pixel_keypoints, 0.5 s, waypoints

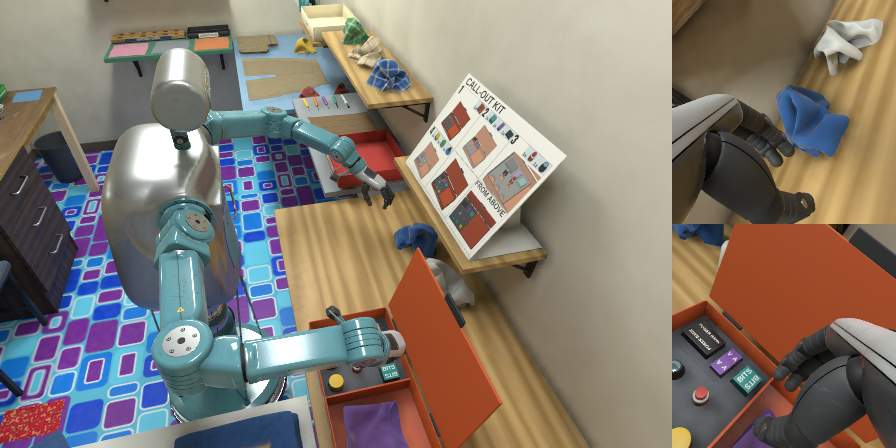R 82 288 894, -23 62 75, 89 -18 42, 39, tips 15 20 124, 21 74 125, 4 74 125. L 142 -69 1437, 17 75 64, -89 -16 42, 40, tips 15 -20 124, 21 -75 125, 4 -75 125. Base. Camera 1012, 0 -75 -66

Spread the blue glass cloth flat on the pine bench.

R552590608513598613535584615t500500500i500499500m500499500 L553451503547492501566497494t500500500i500500500m500500500 B500500500
